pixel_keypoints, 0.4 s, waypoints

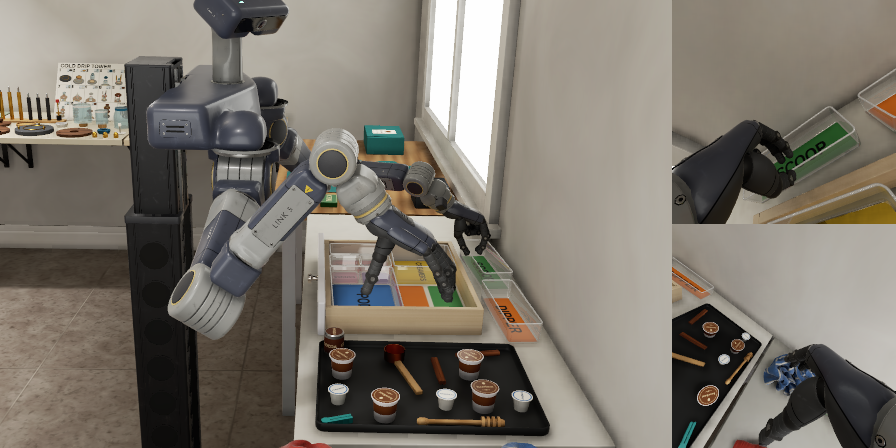R 106 97 1135, -3 94 33, 100 2 3, 96, tips 15 -12 123, 21 106 124, 4 106 125, -13 107 122, -28 104 102. L 351 65 1925, 15 93 34, -98 18 -5, 15, tips 15 -31 124, 24 -62 126, 7 -62 125, -10 -40 66, -22 -39 59. Base. Camera 1531, 2 -94 -33

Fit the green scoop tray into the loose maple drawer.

R573482500530593500606595500 L629483504629549504639546504t500500500i500501500m500499500r500499500l500500500 B500500500
